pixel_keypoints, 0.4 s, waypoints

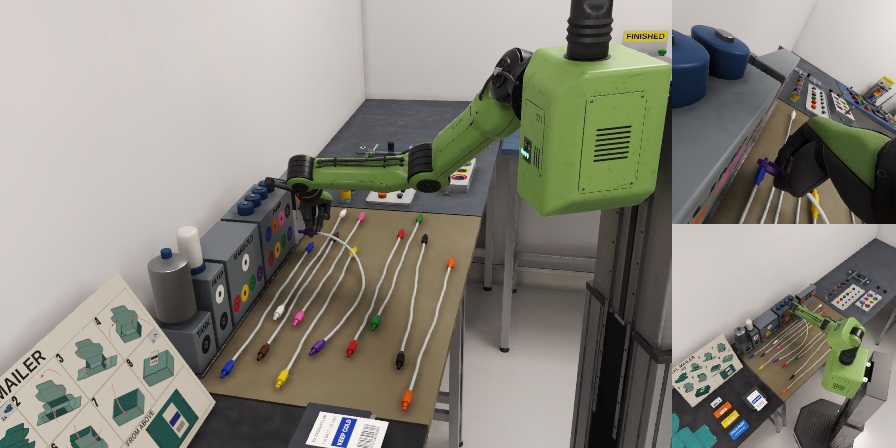R -58 14 1809, -1 89 45, 34 -42 84, 8, tips 14 35 124, 24 58 126, 6 56 125, -10 43 56. Base. Camera 1720, -6 -90 -43

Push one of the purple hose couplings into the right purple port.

R467444509464512507467509504t504525490i498487495m499489494r500500500 B500500500
